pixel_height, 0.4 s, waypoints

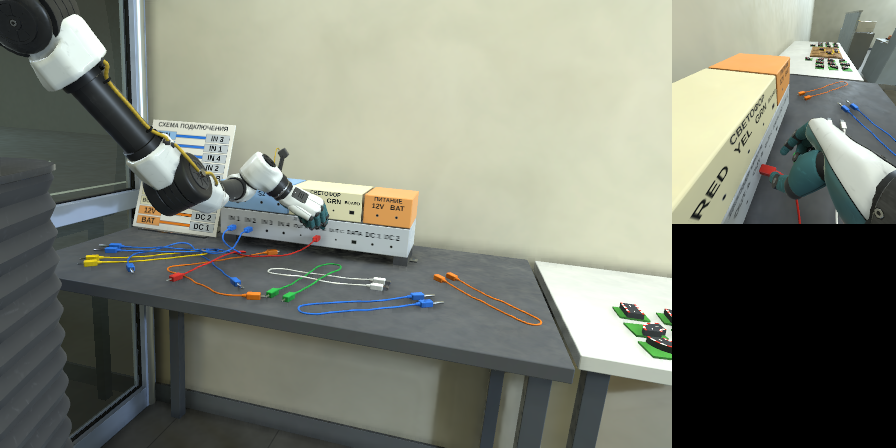R -40 292 1242, 19 81 55, 95 0 -31, 17, tips 16 24 125, 15 69 126, 6 44 74, -10 40 66, -22 39 59. Base. Camera 395, 1 23 97, 100 -6 0

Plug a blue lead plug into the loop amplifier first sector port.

R309218120500446500499t499501500i500500500m500500500r500500500l500500500 B500500500
